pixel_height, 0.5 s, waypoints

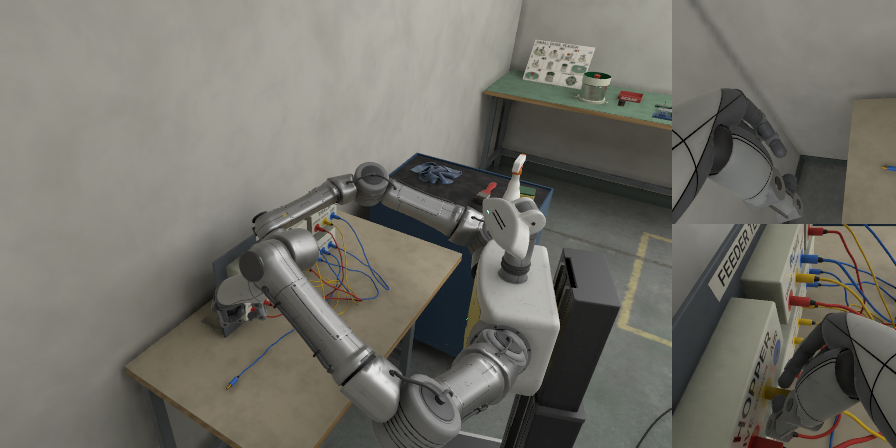R -220 967 1202, -62 78 11, 56 34 75, 3, tips 17 35 122, 19 60 123, 7 49 68, -11 46 60. L -185 710 745, -1 98 18, 100 0 5, 10, tips 17 -32 122, 18 -70 124, 7 -47 80, -11 -43 71. Base. Camera 1171, 0 54 84, 100 -1 0

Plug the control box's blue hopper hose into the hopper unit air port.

R277272240505473498507t500497501i499508500m500500508r500498508 L242317462500500500499t500501500i500500500m500500500r500500501 B499500500
